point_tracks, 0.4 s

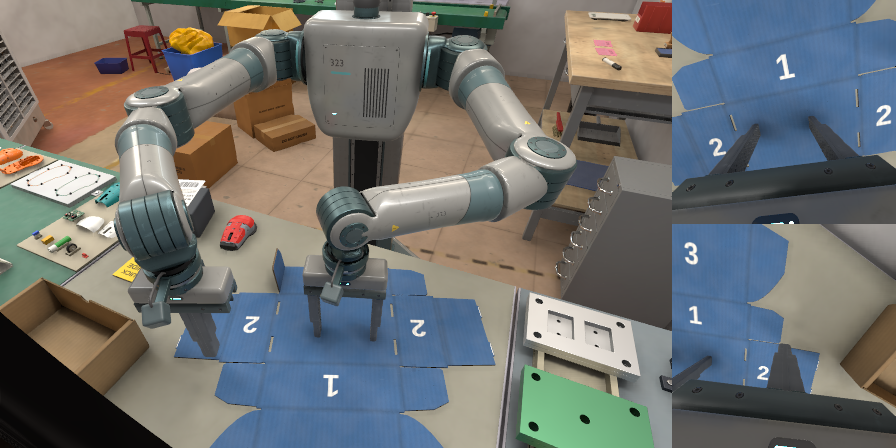R -204 200 610, 4 77 64, -100 1 5, 0. L 17 194 683, 1 78 63, -100 -5 8, 90. Base. Camera 595, -1 -78 -63
0: (188.2, 298.3, 0.533)
1: (215.4, 345.6, 0.609)
2: (203.4, 345.5, 0.610)
10: (344.5, 284.7, 0.607)
11: (314.5, 327.1, 0.687)
12: (374.7, 331.3, 0.678)
base: (0.000, 0.000, 0.000)

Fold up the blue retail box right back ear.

0: (191.3, 330.5, 0.548)
1: (216.2, 373.6, 0.623)
2: (204.1, 373.3, 0.624)
10: (343.2, 289.8, 0.616)
11: (313.8, 330.8, 0.696)
12: (373.2, 335.2, 0.687)
